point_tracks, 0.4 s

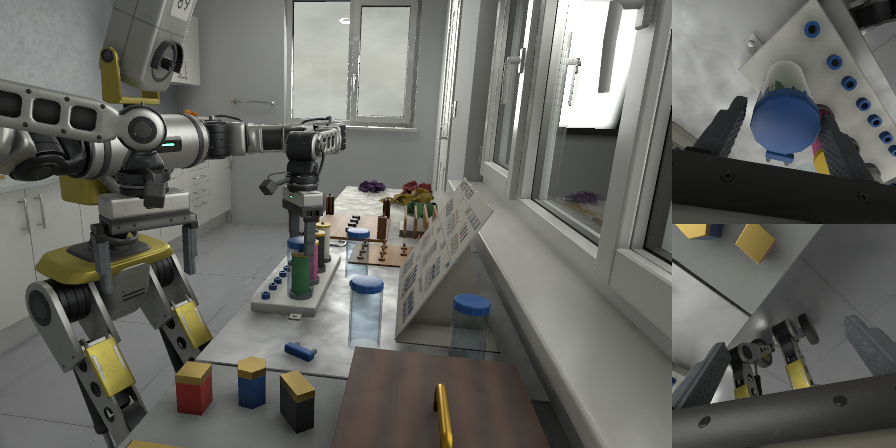R -270 73 664, -3 97 24, -72 14 -67, 110. L -74 45 979, -3 97 24, -46 -22 86, 69. Base. Camera 420, 3 -97 -24
0: (143.8, 192.2, 0.635)
1: (191.2, 264.2, 0.708)
2: (101.8, 283.9, 0.620)
10: (301.2, 188.6, 0.951)
11: (292.7, 238.6, 1.017)
12: (309.0, 249.5, 0.941)
base: (0.000, 0.000, 0.000)

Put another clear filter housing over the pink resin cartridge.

0: (143.8, 192.1, 0.635)
1: (191.2, 264.2, 0.708)
2: (101.8, 283.8, 0.620)
10: (301.1, 180.0, 0.947)
11: (292.6, 230.8, 1.014)
12: (308.9, 241.0, 0.937)
